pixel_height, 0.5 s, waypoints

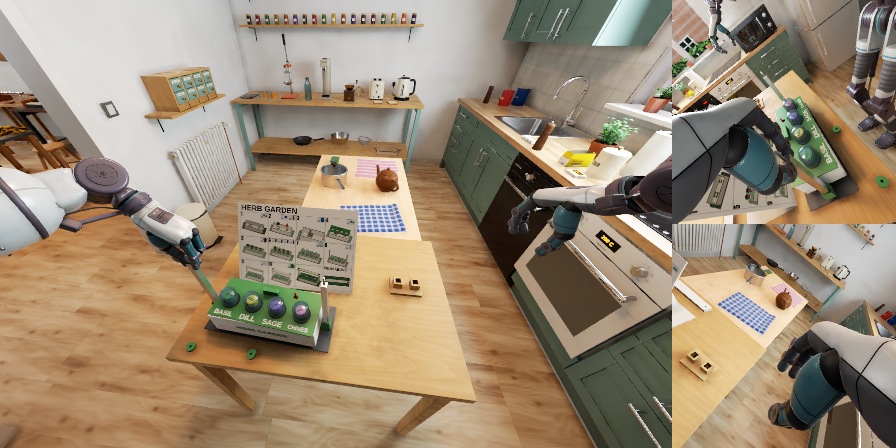R 463 370 384, 0 100 0, -7 0 100, 53, tips 21 21 154, 34 94 155, 9 94 155. L -383 462 391, 3 100 2, -99 2 13, 1, tips 25 -42 153, 32 -71 155, 9 -56 78. Base. Camera 715, 0 65 76, 100 0 0

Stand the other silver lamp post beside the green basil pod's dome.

R530236345500500500501t500499500m500500500 L194264235500500500499t500477492i497525488m500500500 B500500500
